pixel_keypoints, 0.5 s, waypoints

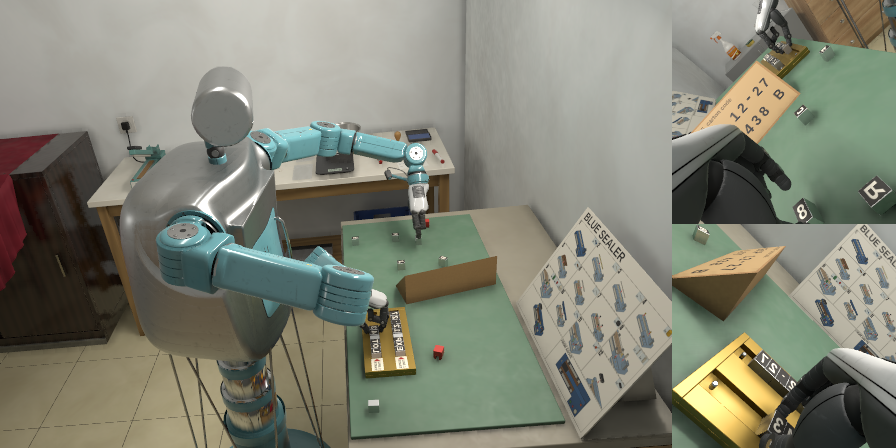R 89 247 1338, 11 88 47, 99 -9 -6, 7, tips 16 32 124, 16 63 125, 6 45 62. L 245 18 1692, 10 87 48, -3 -48 88, 23, tips 16 -21 124, 15 -73 126, 6 -44 74. Base. Camera 912, -10 -87 -48

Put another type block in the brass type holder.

R532591499528655499543653499t500499500i500501500m500500501 L580463505580512502581520508t500496499i500504499m500500500 B500500500
